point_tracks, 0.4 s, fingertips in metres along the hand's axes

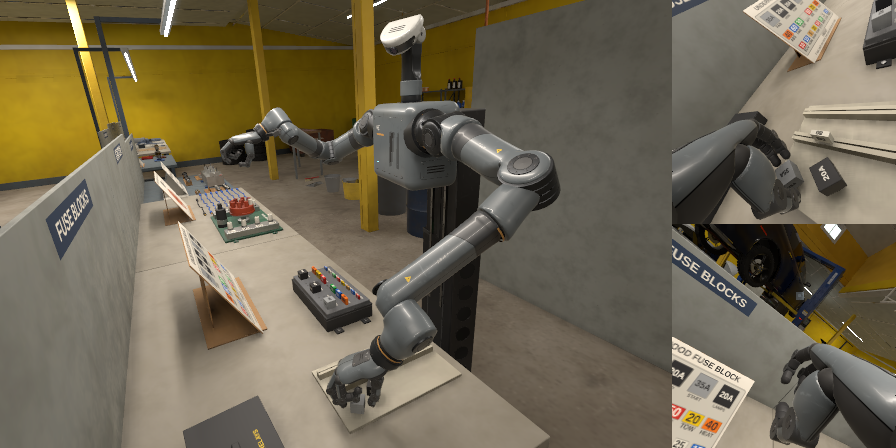R -356 -206 1221, -32 93 20, -91 -24 -35, 13, tips 17 26 108, 26 67 109, 6 44 75, -13 41 67. L 44 359 719, 6 94 34, 98 1 -19, 40, tips 16 -18 123, 26 -75 124, 6 -75 124, -13 -40 66. Base. Camera 626, -6 -94 -33
0: (242.5, 130.7, 1.197)
1: (238.1, 165.6, 1.227)
2: (228.6, 162.8, 1.215)
3 thumb: (0.017, 0.026, 0.108)
4 index: (0.026, 0.067, 0.109)
5 middle: (0.006, 0.044, 0.075)
6 ring: (-0.013, 0.041, 0.067)
10: (354.3, 349.6, 0.678)
11: (371.2, 398.7, 0.713)
12: (342.1, 395.6, 0.724)
13 thumb: (0.016, -0.018, 0.123)
14 index: (0.026, -0.075, 0.124)
15 middle: (0.006, -0.075, 0.124)
16 ring: (-0.013, -0.040, 0.066)
base: (0.000, 0.000, 0.000)

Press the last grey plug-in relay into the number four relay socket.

0: (242.6, 130.6, 1.197)
1: (238.2, 165.6, 1.227)
2: (228.6, 162.7, 1.215)
10: (354.7, 350.4, 0.679)
11: (369.3, 399.2, 0.714)
12: (344.7, 396.5, 0.724)
13 thumb: (0.017, -0.023, 0.123)
14 index: (0.026, -0.071, 0.124)
15 middle: (0.006, -0.070, 0.124)
